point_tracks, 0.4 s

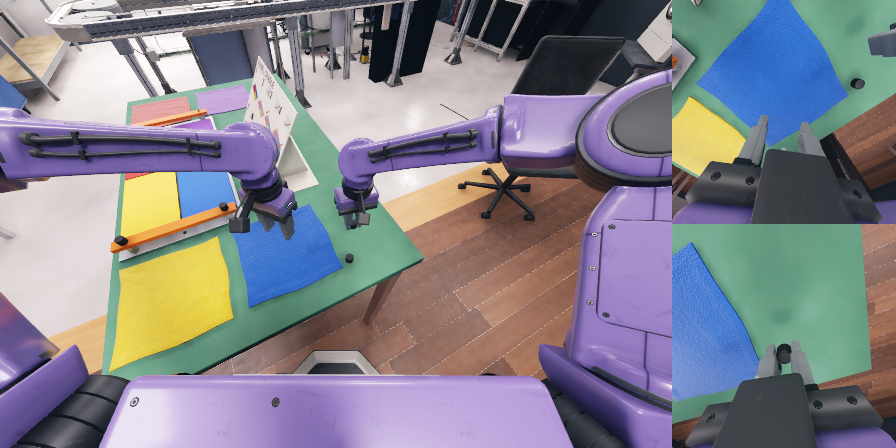R 47 -4 607, -1 58 81, 96 -21 16, 21. L -129 10 508, 0 58 81, 90 35 -25, 44. Base. Head 0 54. Camera 560, 0 -58 -81
0: (355.7, 190.4, 0.509)
1: (345.0, 223.0, 0.604)
2: (359.3, 219.8, 0.610)
10: (264.5, 190.5, 0.410)
11: (289.9, 232.7, 0.500)
12: (266.4, 222.6, 0.516)
base: (0.000, 0.000, 0.000)
head: (0.002, 0.949)

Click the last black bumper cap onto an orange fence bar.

0: (378.7, 172.7, 0.460)
1: (365.2, 210.3, 0.557)
2: (377.2, 208.6, 0.560)
10: (282.1, 196.5, 0.419)
11: (304.1, 236.9, 0.509)
12: (280.5, 226.8, 0.525)
